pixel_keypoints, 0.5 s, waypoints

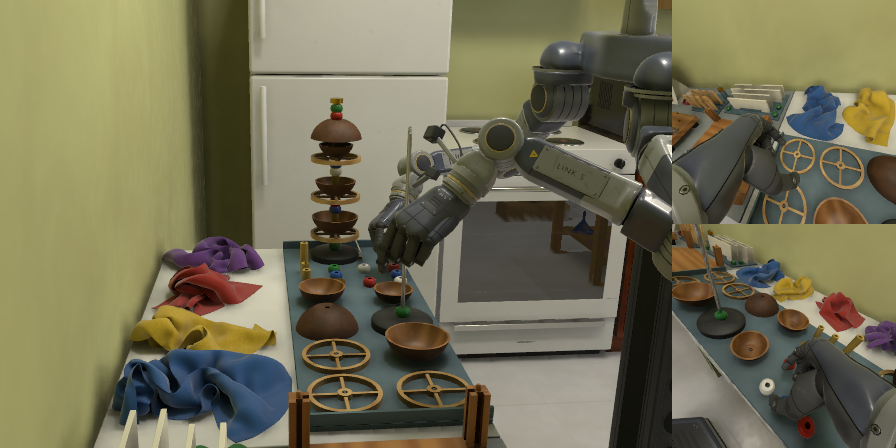R 134 78 1639, 19 98 -10, -88 13 -46, 27, tips 15 18 124, 15 76 126, 7 43 74, -10 40 66, -22 39 59. L 96 58 1135, -28 80 54, 74 -18 65, 29, tips 15 -16 125, 15 -78 125, 7 -43 75, -10 -40 66, -21 -39 60. Base. Camera 601, 1 -96 -28

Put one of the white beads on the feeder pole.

R552502496570578495555582497t500500500m500500500r500500500l500500500 L587461500t500500500i500500500m500500500r500500500l500500500
